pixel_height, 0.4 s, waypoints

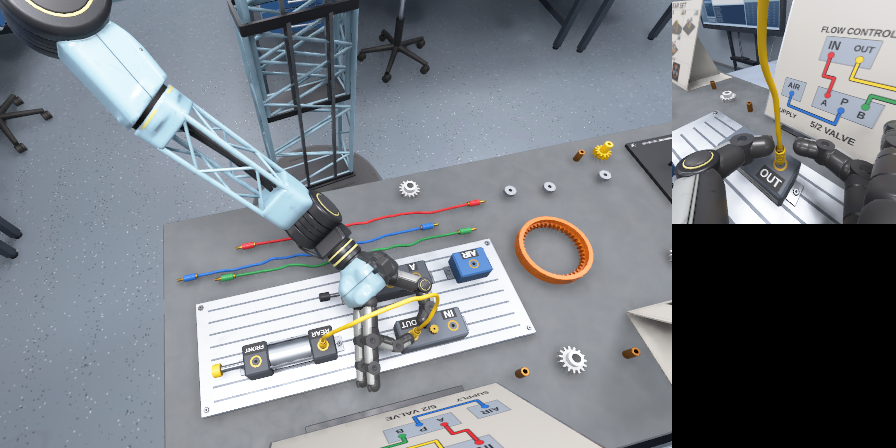R 135 689 179, 68 33 -66, -69 -1 -72, 21, tips 0 -24 158, 30 124 157, 0 21 160, -30 125 157. Base. Camera 781, -1 86 51, 100 2 0

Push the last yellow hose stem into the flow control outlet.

R417332092500500499492t500505500i500501500m500495500r500499501 B500500500
